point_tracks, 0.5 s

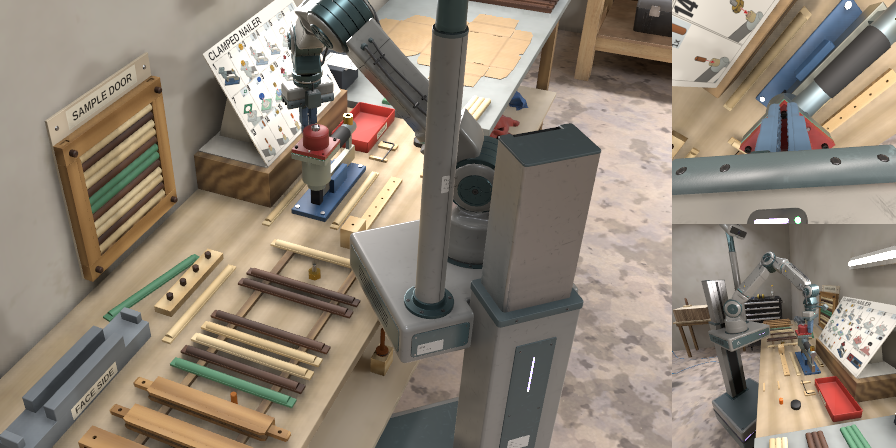R -64 -222 1969, 0 81 59, 92 -23 31, 7. Base. Camera 1179, -1 -81 -59
0: (306.3, 81.3, 1.898)
1: (302.0, 129.0, 1.965)
2: (312.7, 126.8, 1.974)
base: (0.000, 0.000, 0.000)

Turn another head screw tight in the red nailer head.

0: (307.3, 81.2, 1.899)
1: (304.0, 127.8, 1.970)
2: (312.8, 127.8, 1.970)
